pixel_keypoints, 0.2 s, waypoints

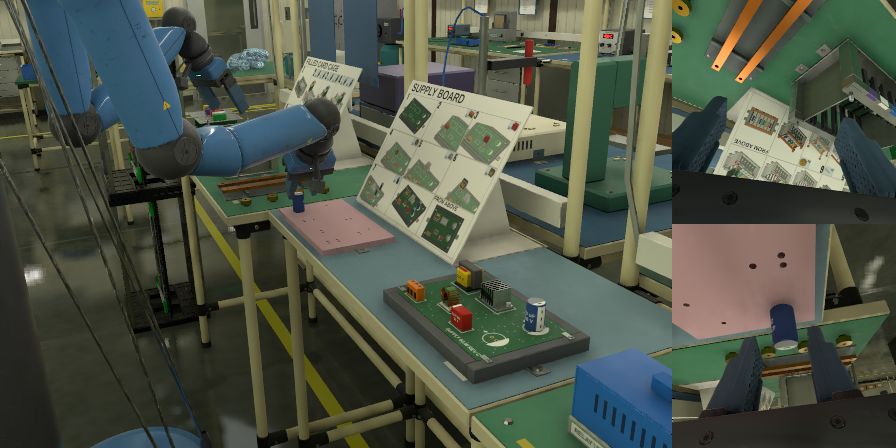R -73 -74 1368, -20 54 82, -93 17 -34, 41. L -259 -285 1548, 37 66 65, -76 -19 62, 94. Camera 468, -4 -94 -34

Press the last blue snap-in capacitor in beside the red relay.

R472404515 L367260500
